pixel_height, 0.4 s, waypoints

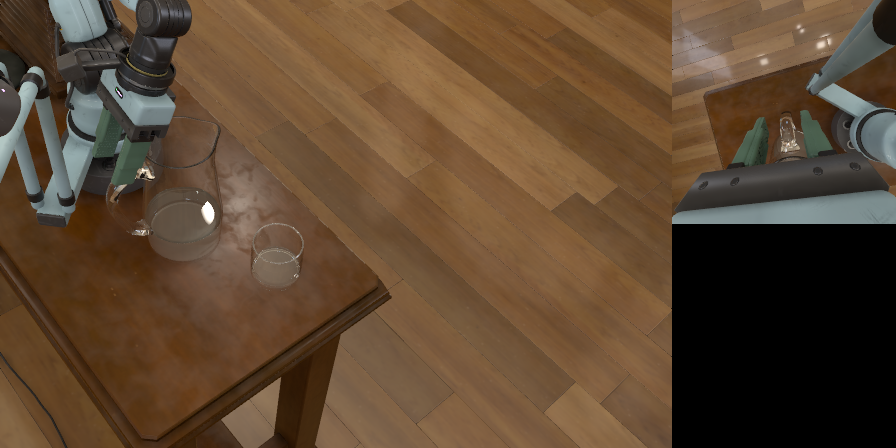R -204 728 673, -32 92 -23, -59 0 81, 46. Camera 947, 9 77 63, 99 -12 0

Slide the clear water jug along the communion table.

R120186167504500495500
